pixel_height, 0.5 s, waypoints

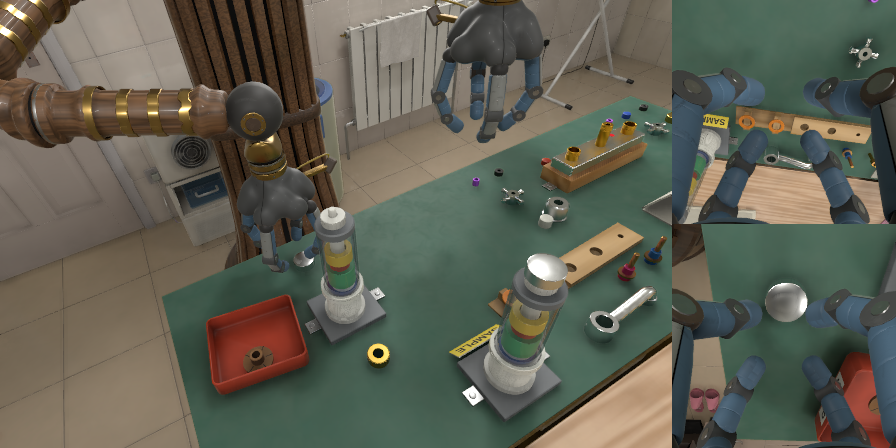R -142 543 543, 0 100 0, -24 0 -97, 57, tips 0 -39 179, 38 0 179, 0 38 179, -39 0 179. L 203 343 605, 0 100 0, 9 0 100, 52, tips 0 36 179, 36 0 179, 0 -35 179, -36 0 179. Base. Camera 601, -7 67 74, 100 10 0

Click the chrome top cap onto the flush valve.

R302254026500500500501t500500500i500499500m500500500r500500500 L480120258i500500500m500500500r500500500 B500500500
